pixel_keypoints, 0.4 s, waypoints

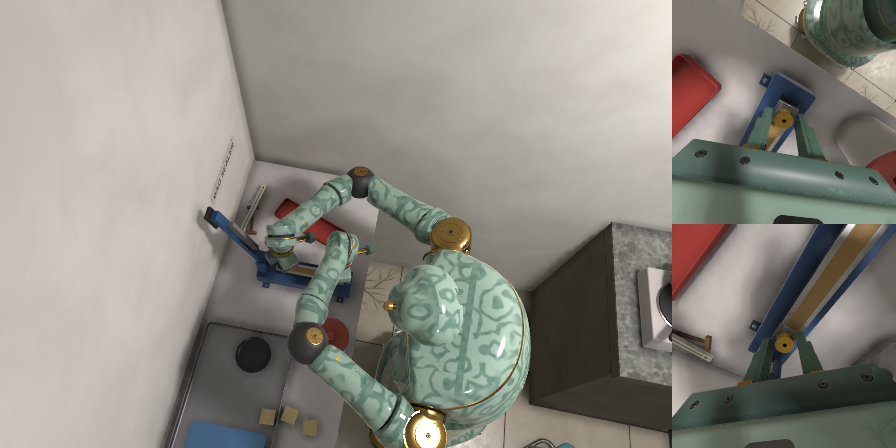R -163 118 1506, -9 43 90, 55 77 -31, 33. L 10 152 1494, -2 44 90, 9 89 -44, 33. Base. Camera 1494, 2 -44 -90

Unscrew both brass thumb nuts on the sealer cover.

R445535500443555496448562504 L504552500503579505502570495 B500500500
